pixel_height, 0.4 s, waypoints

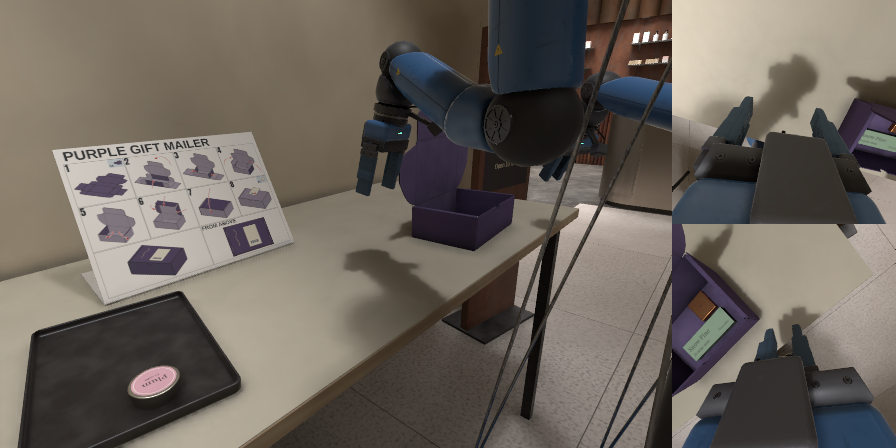R 536 197 965, -12 88 45, 97 0 26, 24. L 75 162 749, -19 98 7, 61 6 79, 84. Base. Camera 335, -1 31 95, 100 3 0

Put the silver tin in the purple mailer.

R550173138500500500500 L317207155487490488500 B500500500
